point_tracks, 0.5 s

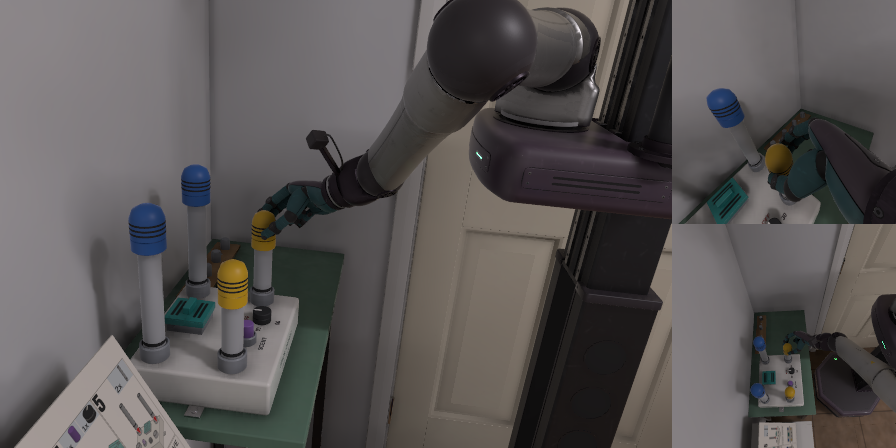R -121 5 958, -73 68 8, -28 -40 87, 34, tips 18 21 124, 24 71 125, 6 70 125, -10 43 56, -22 42 51. Base. Camera 584, 8 -92 -38
0: (315.4, 178.6, 0.948)
1: (268.1, 232.5, 0.934)
2: (262.9, 219.8, 0.981)
3: (0.018, 0.021, 0.124)
4: (0.024, 0.071, 0.125)
5: (0.006, 0.070, 0.125)
6: (-0.010, 0.043, 0.056)
7: (-0.022, 0.042, 0.051)
base: (0.000, 0.000, 0.000)

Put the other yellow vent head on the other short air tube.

0: (314.5, 185.6, 0.951)
1: (267.6, 238.3, 0.945)
2: (263.8, 229.0, 0.979)
3: (0.019, 0.045, 0.118)
4: (0.022, 0.057, 0.122)
5: (0.006, 0.059, 0.121)
7: (-0.021, 0.041, 0.052)
